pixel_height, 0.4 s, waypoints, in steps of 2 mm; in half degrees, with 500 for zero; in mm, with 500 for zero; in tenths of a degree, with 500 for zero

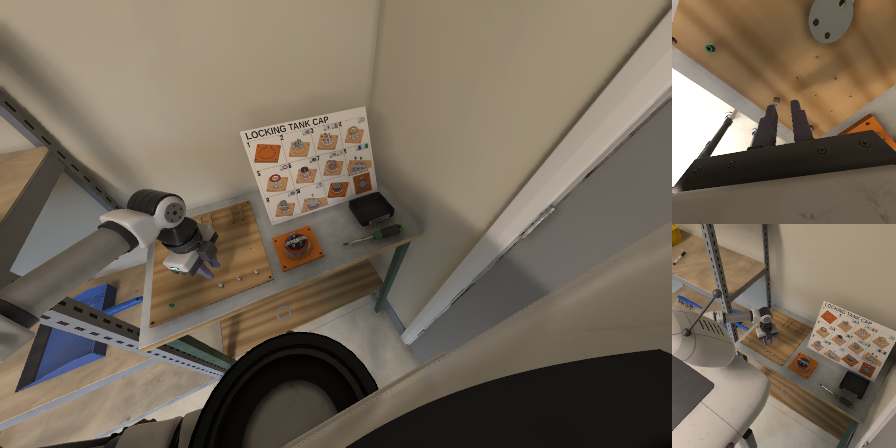R -319 513 283, 0 100 1, 17 -1 99, 20. Base. Camera 1389, 0 76 65, 100 0 0

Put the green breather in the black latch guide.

R167293432499504501500
